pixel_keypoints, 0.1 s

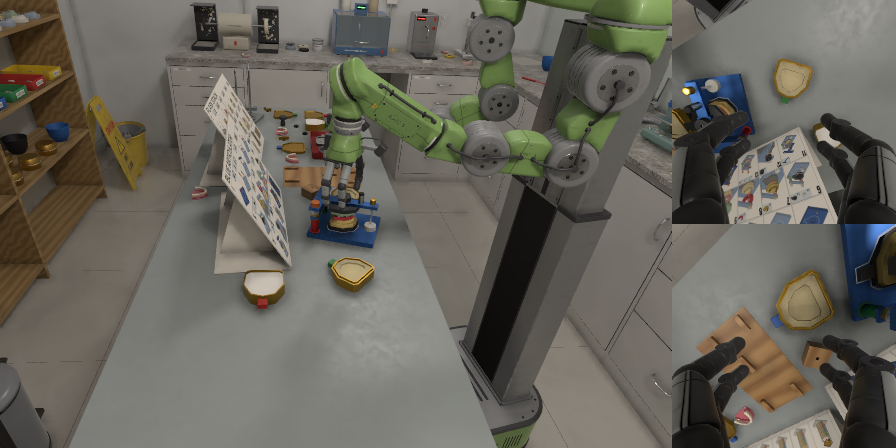R 14 -214 1414, -5 84 54, -49 45 -75, 86, tips 19 -51 147, 18 51 147, -18 51 147, -18 -51 146. L 15 -72 1013, -6 84 54, -37 49 -79, 80, tips 18 48 147, 18 -48 146, -18 -48 147, -18 48 147. Base. Camera 710, 5 -84 -54

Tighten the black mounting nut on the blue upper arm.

R506346500512391503494409498t500500500i500500500m500500500r500499500 L509379498498465500513439495t500500500i500500500m500500500r500500500 B500500500
